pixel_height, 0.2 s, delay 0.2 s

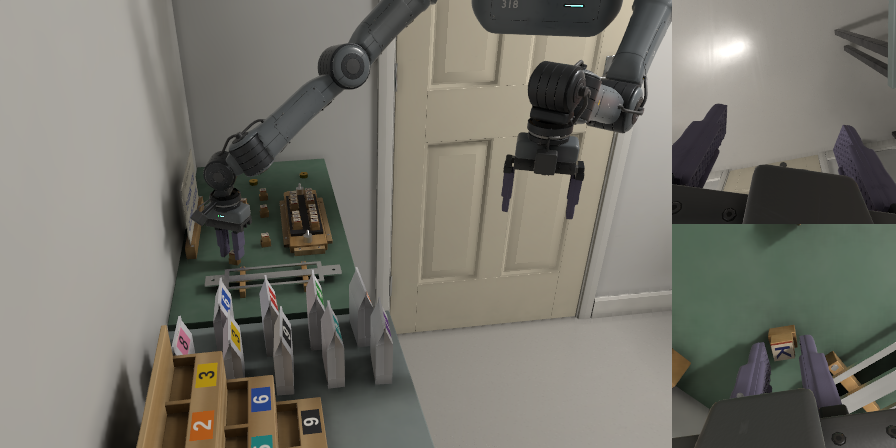R -261 737 1208, 0 100 0, 93 0 -37, 28. L 335 482 920, 0 100 0, -95 0 30, 94. Base. Camera 773, -1 48 87, 100 2 0

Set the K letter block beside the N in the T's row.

R231251036500500500481 L537205291 B500500500
